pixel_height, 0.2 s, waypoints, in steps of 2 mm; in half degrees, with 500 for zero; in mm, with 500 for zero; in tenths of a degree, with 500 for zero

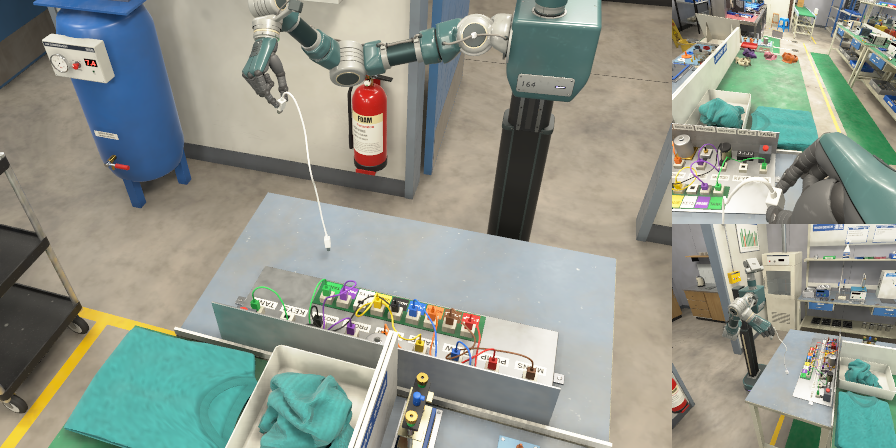R -171 767 1248, 35 89 -29, -61 -1 -79, 5, tips 15 32 124, 16 60 125, 7 45 62, -10 43 56, -22 42 51. Base. Camera 2003, -4 68 73, 100 5 0

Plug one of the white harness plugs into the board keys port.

R280127584499520498495t502514496i502486495m500500500r500500500l500500500 B500500500
